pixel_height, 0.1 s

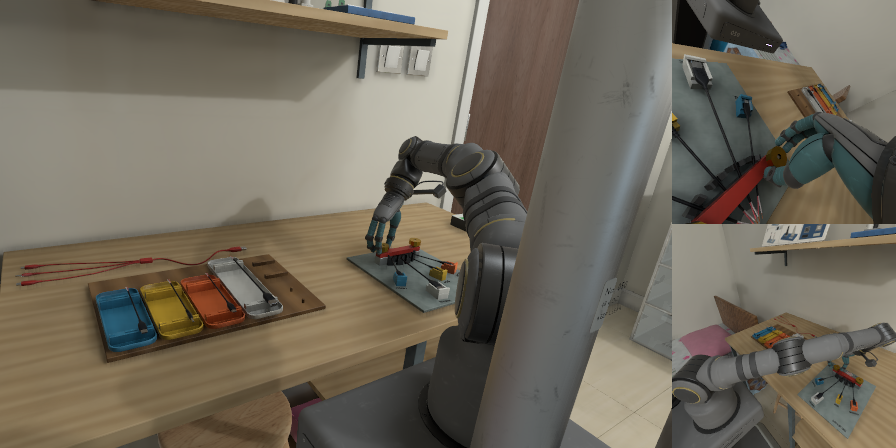R 133 359 898, 0 100 0, -66 0 -75, 31, tips 12 18 104, 20 61 106, 5 61 106. Base. Camera 409, 3 33 94, 100 -9 0

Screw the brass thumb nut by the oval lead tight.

R382245050500502500490t500505500i500494500m500494500 B500500500
